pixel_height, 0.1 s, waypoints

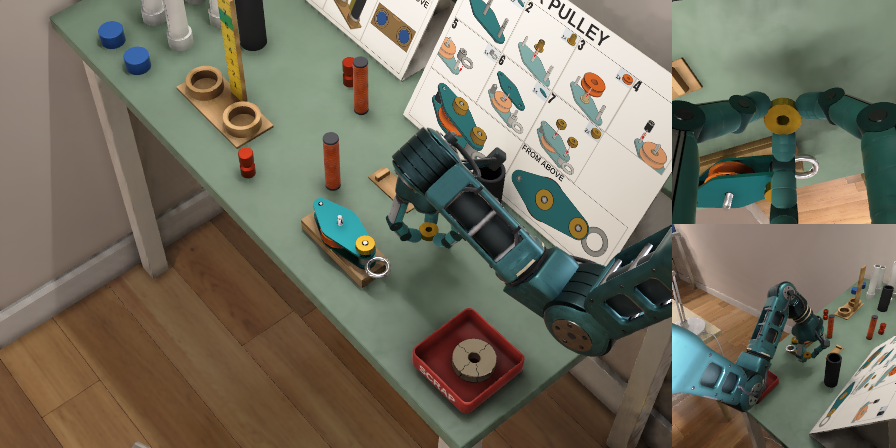R 91 1256 936, 0 100 0, -22 0 -98, 21, tips 0 -20 151, 16 9 151, -16 9 150. Base. Camera 1316, -2 80 60, 100 3 0

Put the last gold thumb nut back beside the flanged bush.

R400216081500468500485t500507497i490495496m510494495 B500500500
